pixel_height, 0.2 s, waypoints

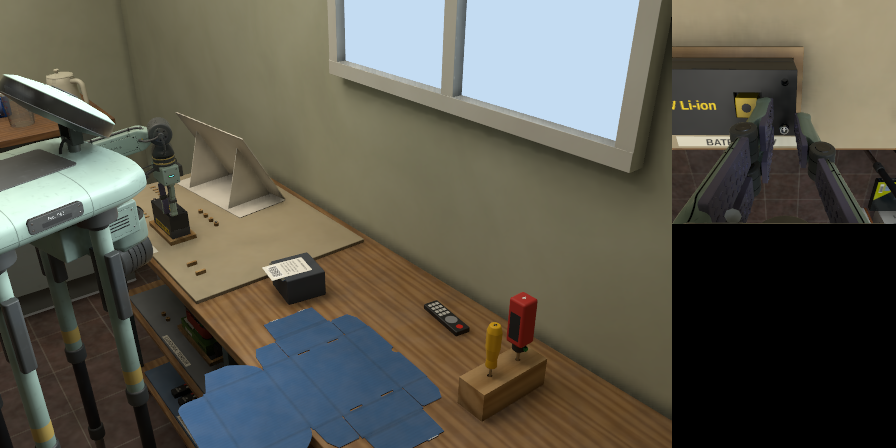R -525 857 1819, 0 100 0, 57 0 -82, 18. Base. Camera 980, -1 45 89, 100 3 0

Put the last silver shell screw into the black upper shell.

R171207123500500500497 B500500500
